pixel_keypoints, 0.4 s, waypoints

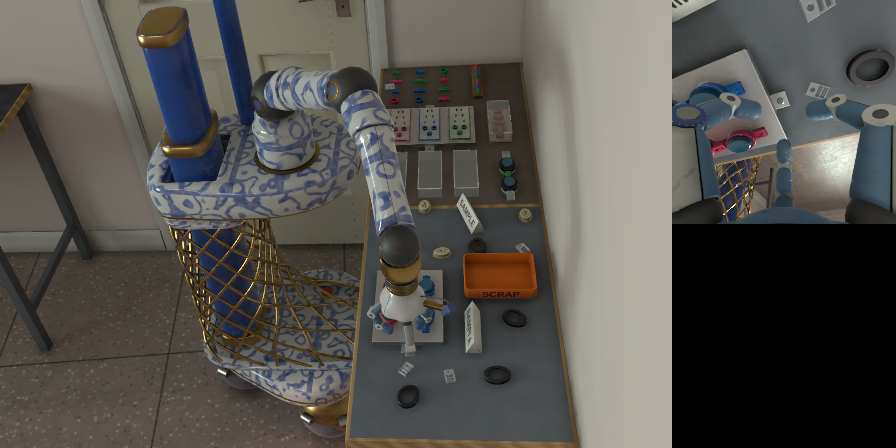R 138 223 1570, 10 73 67, -81 46 -38, 50, tips 0 -33 133, 28 16 134, -28 17 134. Base. Camera 2035, -11 -74 -67

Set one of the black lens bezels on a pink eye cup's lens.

R565605500582652500553680499t500500500i500500500m500499500 B500424500
